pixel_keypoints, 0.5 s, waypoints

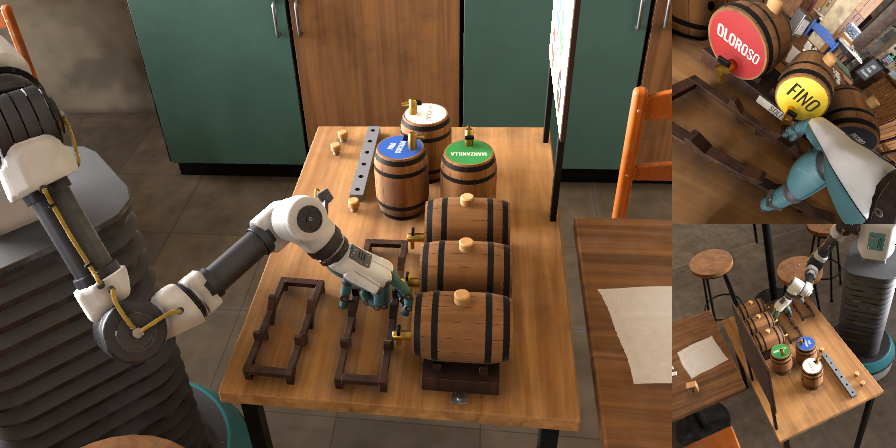R 67 140 1274, 10 79 60, 98 3 -19, 93, tips 15 -7 124, 24 100 126, 6 102 125, -10 40 66, -22 39 60. Base. Camera 918, -10 -79 -60

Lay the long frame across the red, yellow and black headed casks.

R532539500508615499565619501t500506500i500496500m500492500r500500500l500501500 B500500500
